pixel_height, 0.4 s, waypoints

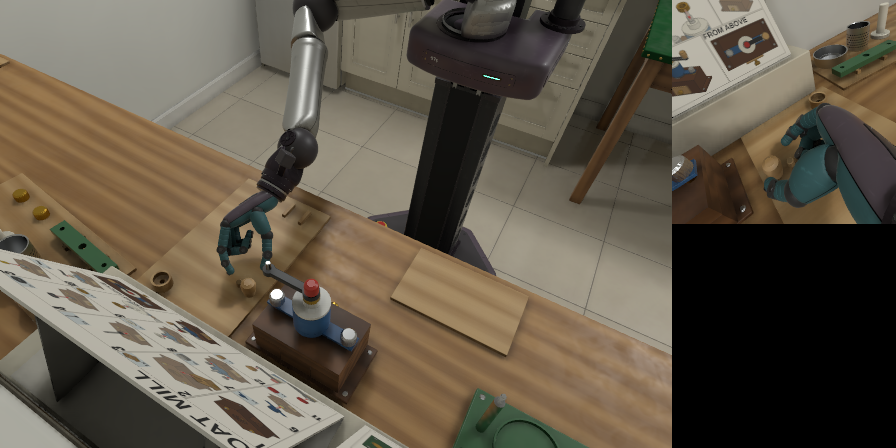R -140 671 503, 13 62 -77, -99 0 -16, 28, tips 15 17 125, 15 76 125, 6 44 75, -10 40 66, -21 39 60. Base. Camera 730, 2 74 67, 100 -3 0

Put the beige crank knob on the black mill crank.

R247282033500500500489t500508500i500492500m500500500r500500500l501500500
